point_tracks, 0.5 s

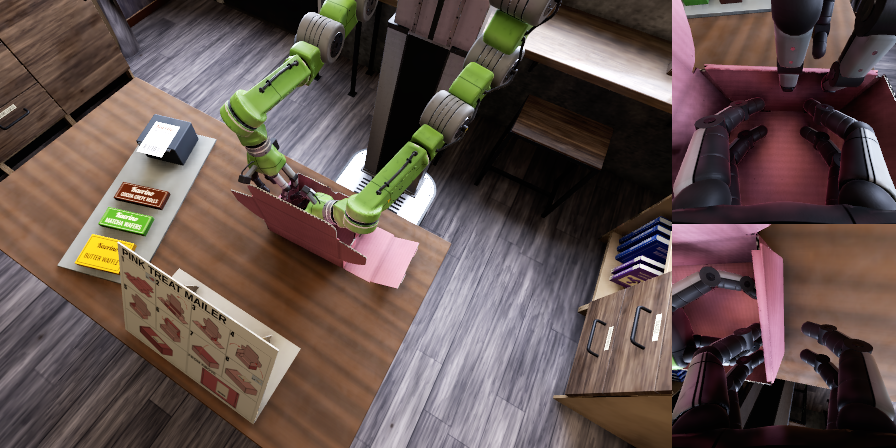R -155 -98 948, 16 54 83, -87 -32 37, 42, tips 18 -30 147, 18 27 146, -18 27 147, -18 -31 147. L -121 -39 970, -72 -6 69, 47 -78 42, 43, tips 18 29 147, 18 -30 147, -18 -28 147, -18 28 147. Base. Camera 880, 3 -46 -89
0: (263.0, 156.0, 0.849)
1: (286.9, 190.1, 0.937)
2: (268.4, 183.7, 0.960)
3: (0.018, -0.030, 0.147)
4: (0.018, 0.027, 0.146)
5: (-0.018, 0.027, 0.147)
6: (-0.018, -0.031, 0.147)
10: (321.3, 210.5, 0.888)
11: (297.0, 200.4, 0.983)
12: (285.3, 217.6, 0.957)
13: (0.018, 0.029, 0.147)
14: (0.018, -0.030, 0.147)
15: (-0.018, -0.028, 0.147)
16: (-0.018, 0.028, 0.147)
base: (0.000, 0.000, 0.000)

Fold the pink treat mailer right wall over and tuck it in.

0: (262.2, 151.9, 0.835)
1: (285.4, 186.5, 0.924)
2: (268.6, 180.6, 0.945)
3: (0.018, -0.024, 0.146)
4: (0.018, 0.028, 0.147)
5: (-0.018, 0.028, 0.147)
6: (-0.018, -0.023, 0.146)
10: (320.7, 210.5, 0.893)
11: (297.3, 201.7, 0.991)
12: (286.2, 218.2, 0.966)
13: (0.018, 0.028, 0.147)
14: (0.018, -0.028, 0.146)
15: (-0.018, -0.027, 0.147)
16: (-0.018, 0.024, 0.147)
